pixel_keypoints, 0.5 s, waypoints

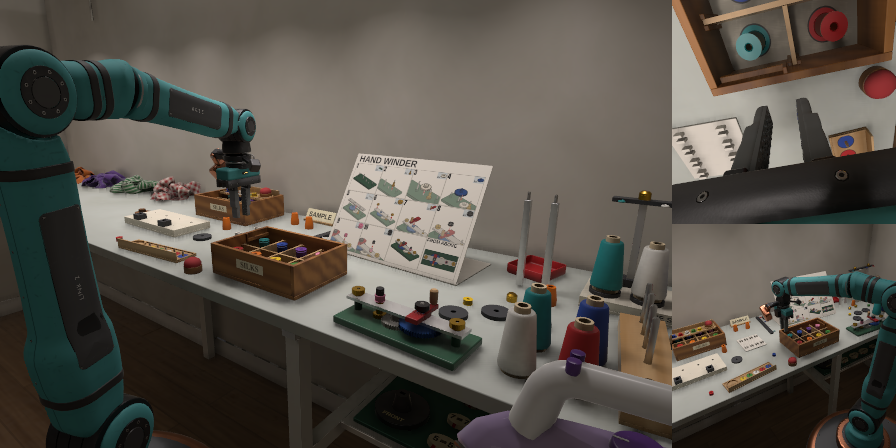R -251 -32 1195, 1 96 26, -59 22 -78, 24. Base. Camera 1220, -1 -96 -26

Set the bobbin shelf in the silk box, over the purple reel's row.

R327413529338476529325481528 B500500500
